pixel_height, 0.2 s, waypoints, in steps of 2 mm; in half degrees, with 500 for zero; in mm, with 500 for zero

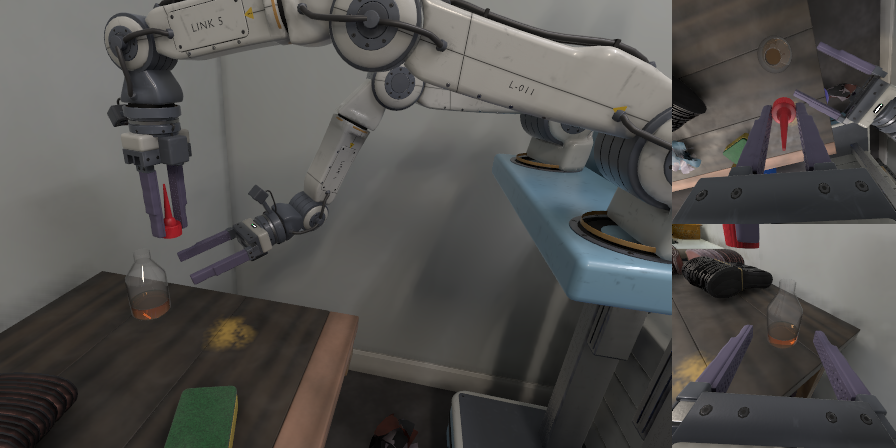R -241 331 576, -80 24 -54, -56 0 83, 80. L -241 228 516, 1 100 0, 44 0 90, 30. Camera 1099, 2 39 92, 100 -4 0

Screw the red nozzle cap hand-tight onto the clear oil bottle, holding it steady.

R191264384 L169223436500500500490
